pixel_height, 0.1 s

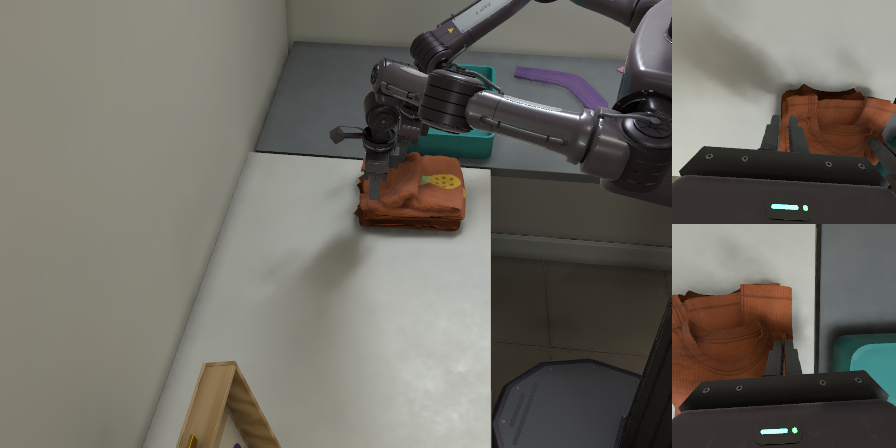R 137 1182 1581, -18 98 1, 10 0 99, 3. L 68 1137 1395, -5 100 1, 10 -1 100, 13. Base. Camera 1245, -1 66 75, 100 1 0

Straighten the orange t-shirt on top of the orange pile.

R400156060500500500497 L383188111500500503525 B500500500
